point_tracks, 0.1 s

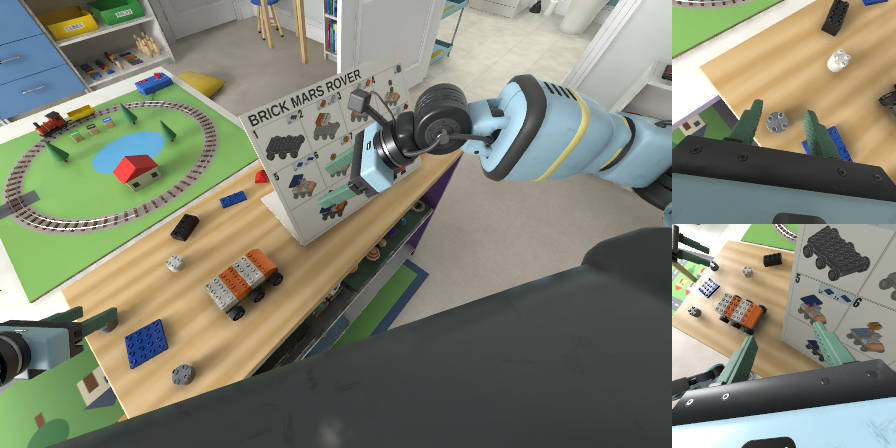R -12 -73 484, -73 32 60, 12 -81 57, 73. L -440 163 483, 2 -9 100, 100 3 -2, 54. Base. Camera 545, 0 -57 -82
0: (384.5, 150.5, 0.411)
1: (324.8, 202.5, 0.457)
2: (331.8, 164.9, 0.511)
10: (8.9, 351.7, 0.364)
11: (110.9, 314.4, 0.483)
12: (70.6, 313.0, 0.484)
base: (0.000, 0.000, 0.000)

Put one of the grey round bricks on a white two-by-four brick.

0: (384.3, 150.6, 0.412)
1: (324.7, 202.5, 0.457)
2: (331.7, 165.0, 0.511)
10: (12.7, 355.3, 0.372)
11: (111.5, 316.9, 0.491)
12: (71.5, 316.3, 0.491)
